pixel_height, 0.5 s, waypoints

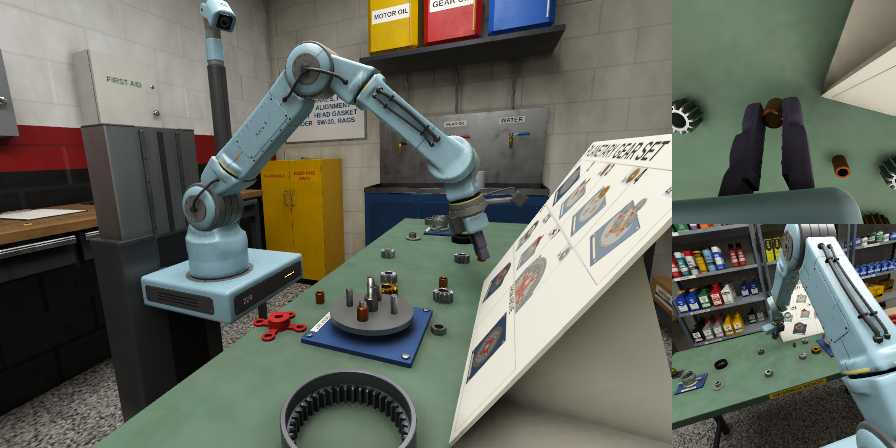R 290 199 654, 34 94 0, -2 0 -100, 14. Camera 256, -1 20 98, 100 3 0

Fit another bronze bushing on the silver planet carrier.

R431259086500527500486
